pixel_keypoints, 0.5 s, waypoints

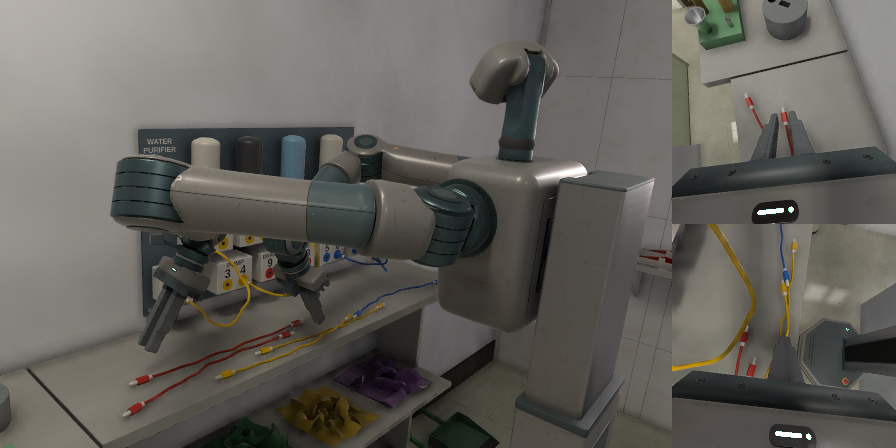R -42 227 1275, 27 76 59, 76 20 -61, 0. L -370 236 1043, -42 90 -12, -68 -22 69, 21. Camera 590, 6 -97 -25

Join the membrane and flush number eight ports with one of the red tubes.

R443578546453625547464633537 L336617501304695499314707500
